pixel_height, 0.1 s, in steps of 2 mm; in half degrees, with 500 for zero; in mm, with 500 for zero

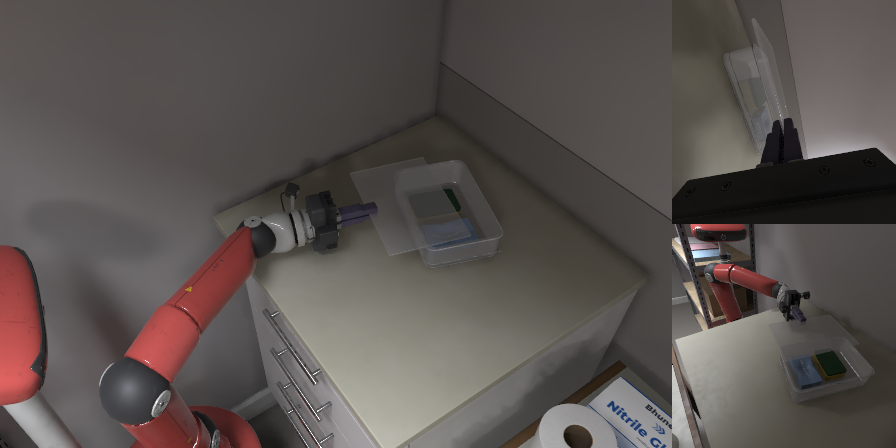R 41 848 844, 96 0 29, 0 -100 0, 3. Camera 1830, -2 72 69, 100 3 0

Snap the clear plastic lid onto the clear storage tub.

R391202491500505500497
